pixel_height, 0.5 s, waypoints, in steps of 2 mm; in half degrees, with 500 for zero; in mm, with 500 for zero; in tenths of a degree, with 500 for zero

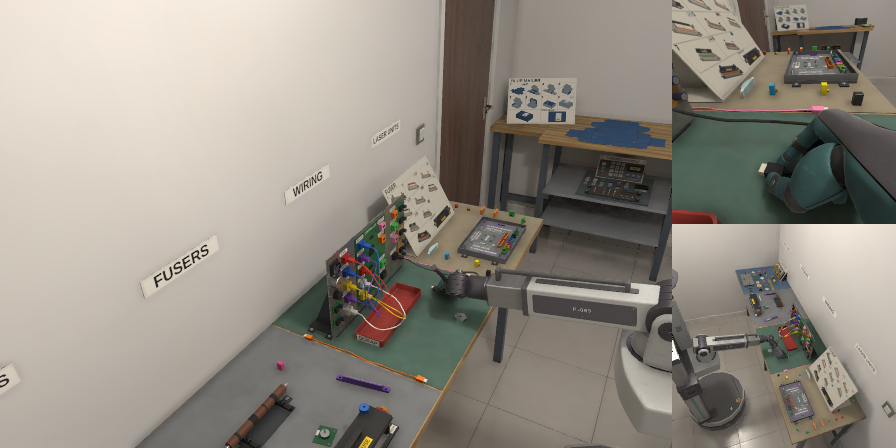R 297 1101 1517, -48 75 45, 68 -1 73, 0, tips 19 39 122, 16 64 123, 6 33 80, -8 30 73, -17 31 64. Base. Camera 1964, -3 47 88, 100 6 0

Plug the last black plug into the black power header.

R435278453500500500500t498509497i501493499m501499493r500499493l501500495 B500500500
